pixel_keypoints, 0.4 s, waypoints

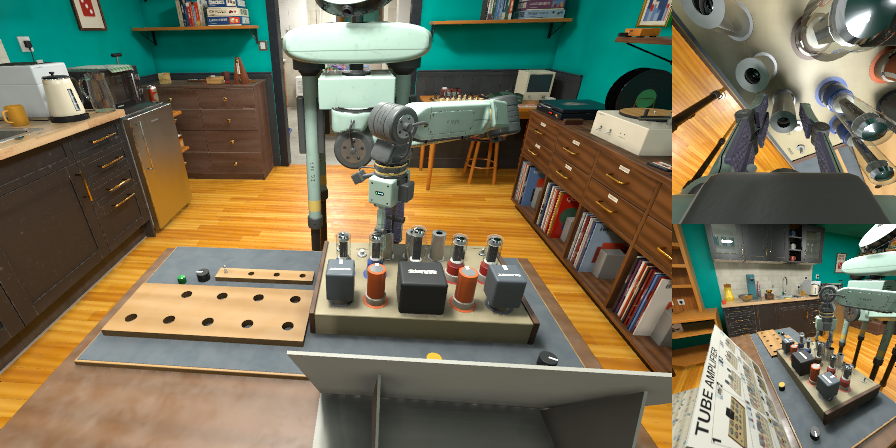R 111 29 772, 2 88 48, -56 41 -72, 40. Base. Camera 514, -2 -88 -48

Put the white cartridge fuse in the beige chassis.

R553433492556503492543520491 B500499500
